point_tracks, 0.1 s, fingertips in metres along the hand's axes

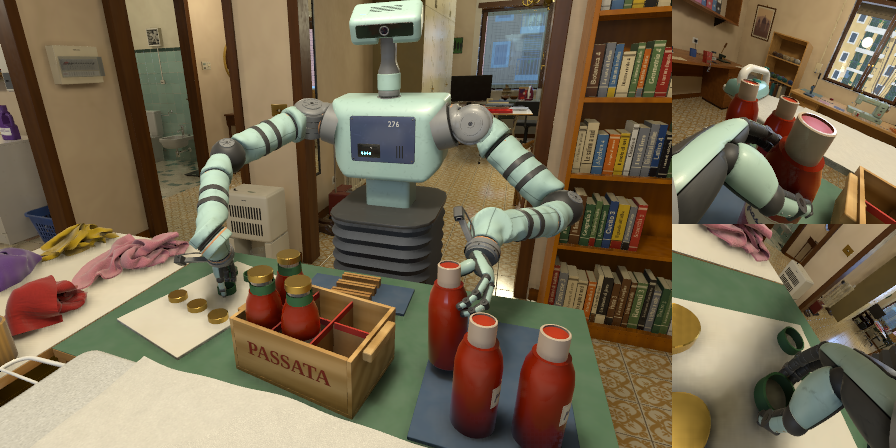R -277 161 1039, 3 93 36, 1 -36 93, 38, tips 13 14 104, 18 65 105, 3 64 105. L 198 126 711, -82 55 -17, -39 -32 87, 58, tips 9 -5 105, 18 -74 106, 3 -77 105. Base. Camera 534, -3 -93 -36
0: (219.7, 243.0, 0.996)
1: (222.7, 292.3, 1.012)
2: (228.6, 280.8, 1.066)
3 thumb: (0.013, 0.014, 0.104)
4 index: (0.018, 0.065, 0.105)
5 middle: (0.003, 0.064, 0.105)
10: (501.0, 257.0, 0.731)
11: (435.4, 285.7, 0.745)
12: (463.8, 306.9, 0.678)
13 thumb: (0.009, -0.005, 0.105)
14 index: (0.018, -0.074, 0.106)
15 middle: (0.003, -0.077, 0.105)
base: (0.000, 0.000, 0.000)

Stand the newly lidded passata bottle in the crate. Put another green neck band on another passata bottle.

0: (219.6, 243.0, 0.997)
1: (223.4, 290.8, 1.019)
2: (227.9, 282.1, 1.060)
3 thumb: (0.013, 0.017, 0.104)
4 index: (0.017, 0.063, 0.105)
5 middle: (0.003, 0.062, 0.105)
10: (482.4, 247.0, 0.764)
11: (421.8, 275.6, 0.774)
12: (441.7, 291.3, 0.719)
13 thumb: (0.018, -0.047, 0.094)
14 index: (0.017, -0.046, 0.101)
15 middle: (0.003, -0.061, 0.103)
